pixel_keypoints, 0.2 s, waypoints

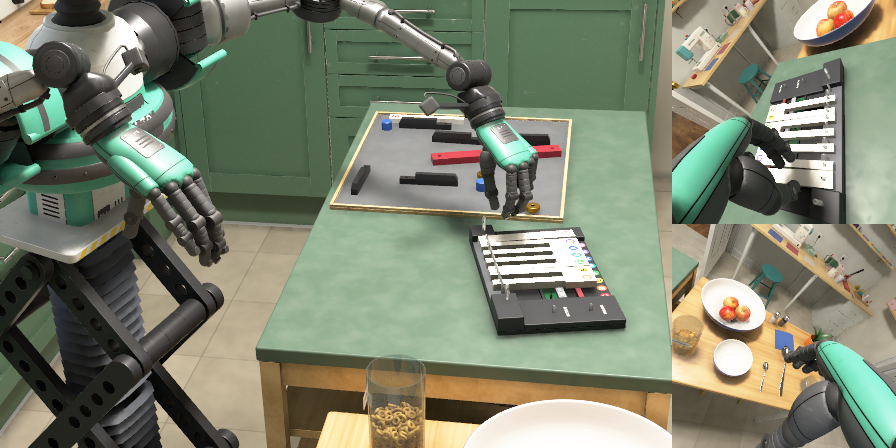R -181 15 1243, 5 89 46, 89 17 -42, 96, tips 15 -12 123, 21 106 124, 4 106 125, -13 107 122, -28 104 102. L 273 -30 1831, 4 91 42, -57 -33 75, 20, tips 15 -29 124, 24 -64 126, 7 -65 125, -10 -40 66, -21 -39 60. Base. Camera 915, -4 -89 -46

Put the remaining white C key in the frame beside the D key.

R325370500296503500381532499t500500500 L657349527646445526668454527t500501500i500500500m500500500r500500500l500500500 B500500500
